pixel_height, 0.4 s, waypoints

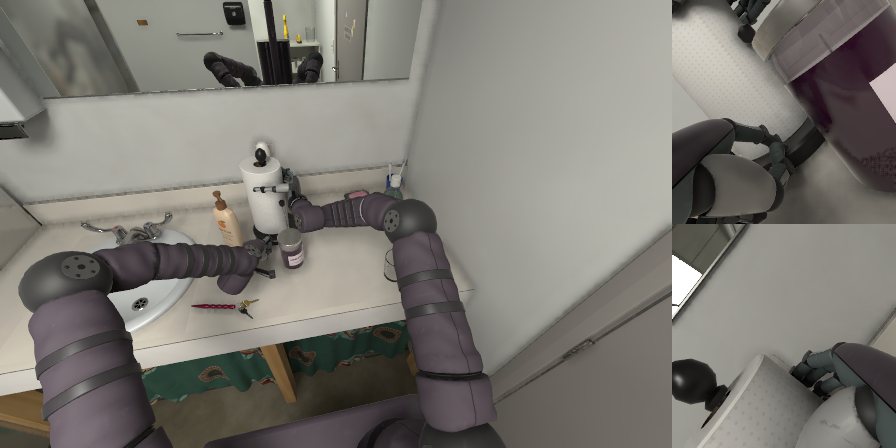R -238 513 775, -91 0 41, 41 -1 91, 109, tips 15 -23 138, 21 100 140, 4 100 141, -13 101 137, -28 103 122. L -262 759 627, 1 89 45, -2 45 -89, 0, tips 34 -88 105, 29 -117 140, 5 -31 67, -9 -29 61, -21 -30 56. Camera 762, 0 68 73, 100 0 0

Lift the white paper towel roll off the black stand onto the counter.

R269177257500500500486t499514504i500489500m500492500r500500500l500503499 L265258000497500500500t500500500i498515504m500500500l500500500
